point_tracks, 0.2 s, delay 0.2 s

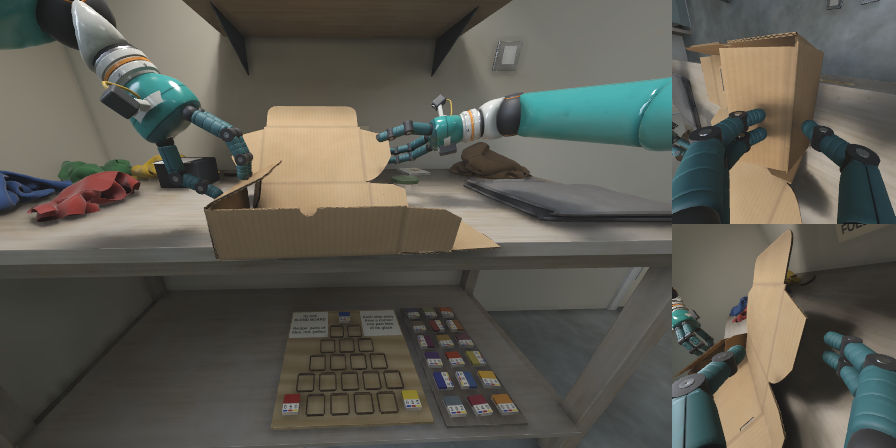R 117 -173 511, -93 14 35, 36 9 93, 86, tips 0 -52 145, 12 52 146, -12 52 146. L -163 -66 341, 57 74 36, -82 55 18, 39, tips 0 28 146, 12 -28 147, -12 -27 146. Base. Camera 964, 0 -92 -39
0: (445.4, 131.1, 0.469)
1: (382.9, 135.6, 0.461)
2: (390.1, 154.7, 0.560)
3: (0.000, -0.052, 0.145)
4: (0.012, 0.052, 0.146)
5: (-0.012, 0.052, 0.146)
10: (158.2, 105.1, 0.297)
11: (212.4, 190.3, 0.346)
12: (241.1, 167.5, 0.335)
13: (0.000, 0.028, 0.146)
14: (0.012, -0.028, 0.147)
15: (-0.012, -0.027, 0.146)
base: (0.000, 0.000, 0.000)

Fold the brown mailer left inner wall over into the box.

0: (431.2, 122.3, 0.452)
1: (367.0, 129.3, 0.441)
2: (375.8, 147.6, 0.542)
5: (-0.012, 0.052, 0.147)
10: (158.8, 107.9, 0.298)
11: (212.8, 192.4, 0.346)
12: (240.7, 170.5, 0.336)
13: (0.000, 0.029, 0.146)
14: (0.012, -0.023, 0.146)
